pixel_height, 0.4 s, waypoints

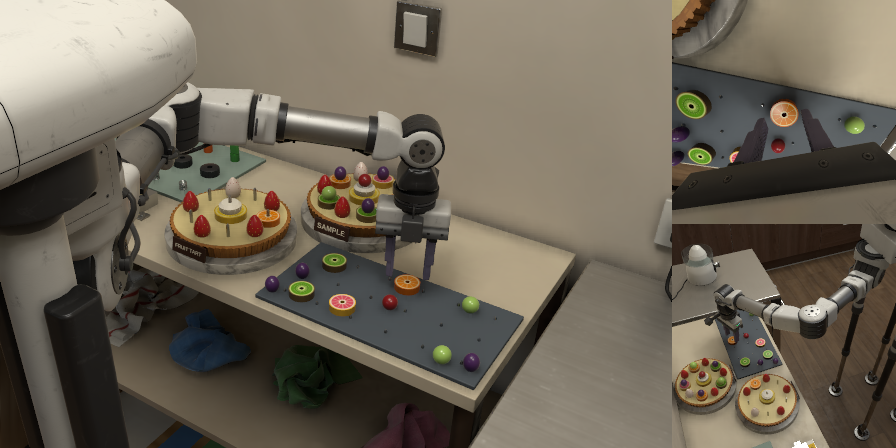R 134 683 1011, 0 100 0, 99 0 -14, 48. Base. Camera 729, 1 51 86, 100 -3 0

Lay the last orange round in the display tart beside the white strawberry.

R406278025500500500500 B500500500
